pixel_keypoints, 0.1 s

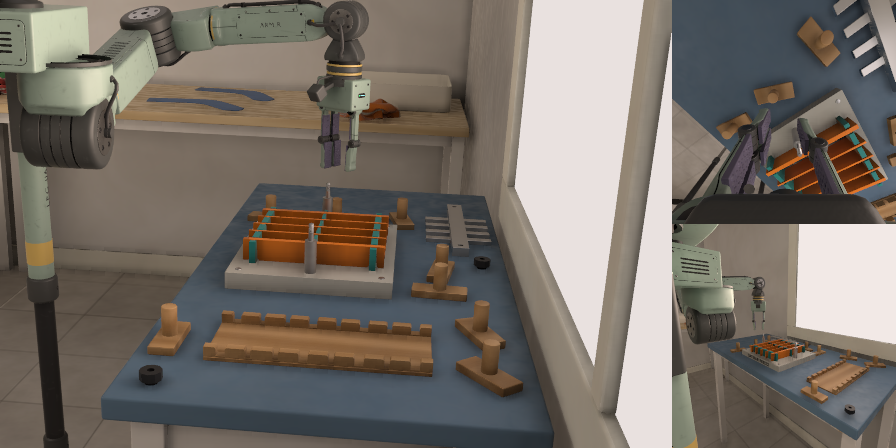R 8 -118 1559, -4 96 28, 76 21 -62, 34. Base. Camera 468, 4 -96 -29

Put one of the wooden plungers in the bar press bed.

R504321519489414516515420522 B500500500
